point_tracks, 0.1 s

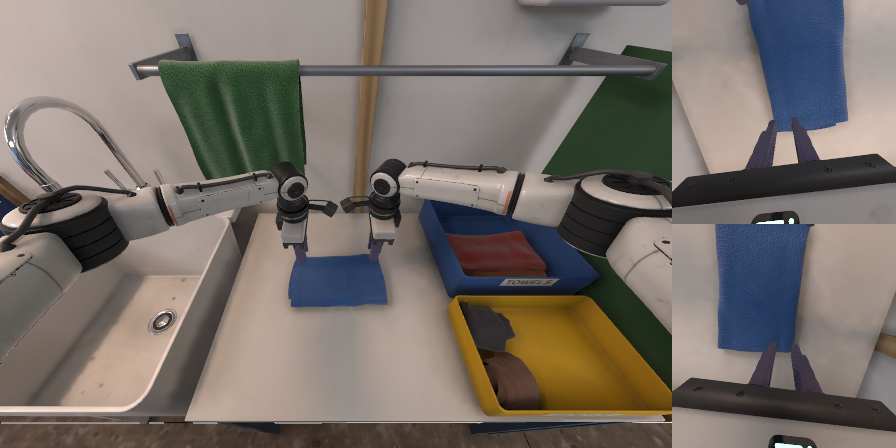R 106 78 645, 0 66 75, 1 -75 66, 28. L -93 85 638, 0 66 75, -1 75 -66, 28. Base. Head 0 45. Camera 1359, 0 -71 -71
0: (378.2, 222.6, 0.554)
1: (372.9, 257.2, 0.629)
2: (371.1, 243.4, 0.660)
10: (296.9, 225.6, 0.547)
11: (301.4, 260.2, 0.622)
12: (303.2, 245.9, 0.654)
base: (0.000, 0.000, 0.000)
head: (0.000, 0.787)

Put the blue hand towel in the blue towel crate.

0: (377.7, 224.3, 0.549)
1: (372.9, 258.7, 0.624)
2: (371.2, 244.6, 0.656)
10: (295.4, 227.0, 0.543)
11: (301.0, 261.4, 0.618)
12: (302.8, 246.9, 0.650)
head: (0.002, 0.787)
